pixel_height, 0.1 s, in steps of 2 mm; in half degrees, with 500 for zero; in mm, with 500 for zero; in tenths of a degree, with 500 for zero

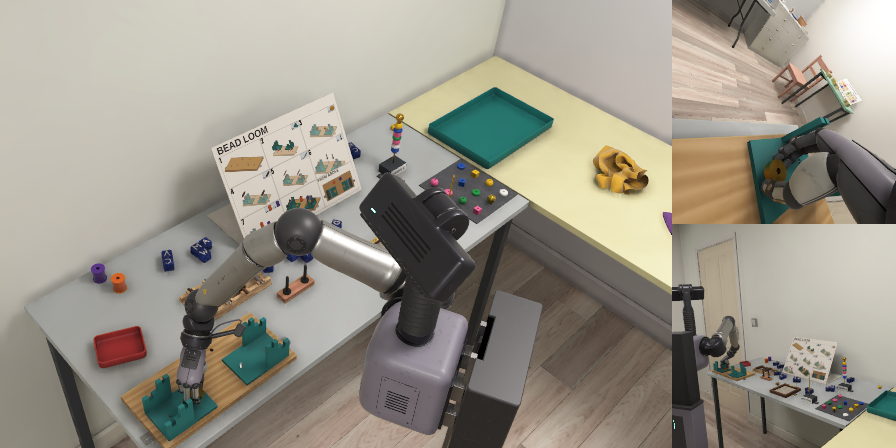R -210 1371 914, -1 100 0, -20 -1 -98, 21, tips 13 21 104, 20 55 105, 6 55 105, -8 34 52. Base. Camera 2210, 4 68 73, 100 -7 0

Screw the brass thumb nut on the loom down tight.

R196392420500558500485t500510497i499495499m500496498r500500498 B500500500
